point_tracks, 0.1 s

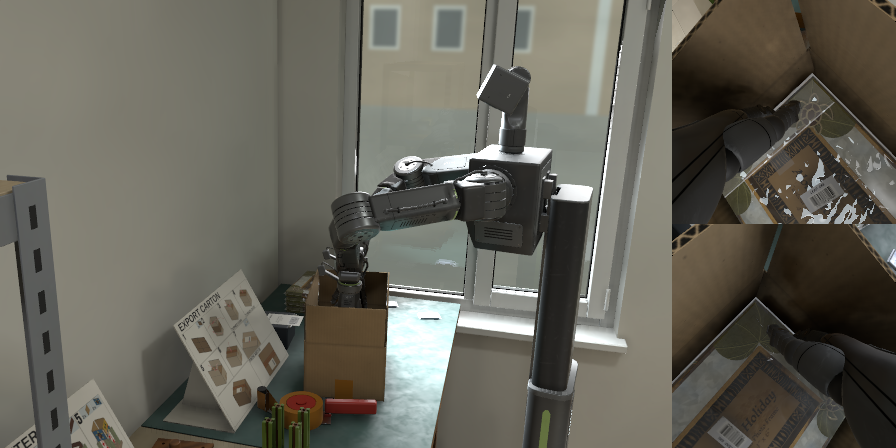R 32 243 1883, -7 92 -39, 5 40 92, 31, tips 58 73 73, 27 112 89, 5 121 94, -18 113 90, -39 96 78. L 23 273 1779, 4 59 81, 8 -81 59, 31, tips 57 -73 72, 28 -113 89, 4 -120 94, -18 -114 90, -39 -95 78. Base. Camera 1714, 2 -96 -26
0: (348.8, 268.1, 1.930)
1: (345.9, 304.9, 1.859)
2: (346.6, 309.8, 1.906)
3: (0.058, 0.073, 0.073)
4: (0.027, 0.112, 0.089)
5: (0.005, 0.121, 0.094)
6: (-0.018, 0.113, 0.090)
7: (-0.039, 0.096, 0.078)
10: (342.2, 301.5, 1.682)
11: (344.1, 315.0, 1.794)
12: (342.8, 331.7, 1.764)
13: (0.057, -0.073, 0.072)
14: (0.028, -0.113, 0.089)
15: (0.004, -0.120, 0.094)
16: (-0.018, -0.114, 0.090)
17: (-0.039, -0.095, 0.078)
base: (0.000, 0.000, 0.000)

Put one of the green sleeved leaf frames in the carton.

0: (348.7, 287.8, 1.940)
1: (345.8, 325.4, 1.874)
2: (346.3, 328.8, 1.907)
4: (0.026, 0.093, 0.101)
5: (0.005, 0.120, 0.094)
6: (-0.018, 0.101, 0.098)
7: (-0.039, 0.095, 0.079)
10: (342.3, 322.1, 1.701)
11: (344.1, 335.6, 1.810)
12: (343.1, 347.5, 1.790)
13: (0.057, -0.074, 0.073)
14: (0.026, -0.095, 0.100)
15: (0.005, -0.120, 0.095)
16: (-0.017, -0.103, 0.097)
17: (-0.039, -0.095, 0.079)
